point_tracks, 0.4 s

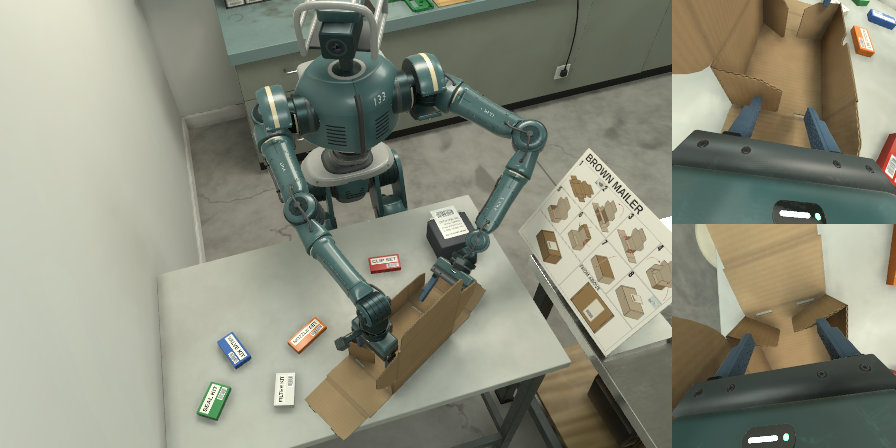R 96 321 1295, 7 66 75, -66 -54 53, 87. L 262 218 1423, -55 83 9, -69 -52 51, 60. Base. Camera 1284, -8 -65 -76
0: (373.3, 329.0, 1.205)
1: (389.5, 369.0, 1.266)
2: (359.1, 339.8, 1.323)
10: (457.8, 267.4, 1.412)
11: (420.8, 295.3, 1.443)
12: (444.1, 312.9, 1.403)
base: (0.000, 0.000, 0.000)

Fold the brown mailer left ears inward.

0: (372.9, 331.5, 1.214)
1: (389.0, 370.9, 1.276)
2: (358.9, 341.4, 1.333)
10: (448.2, 283.6, 1.384)
11: (410.6, 311.6, 1.416)
12: (434.1, 330.2, 1.375)
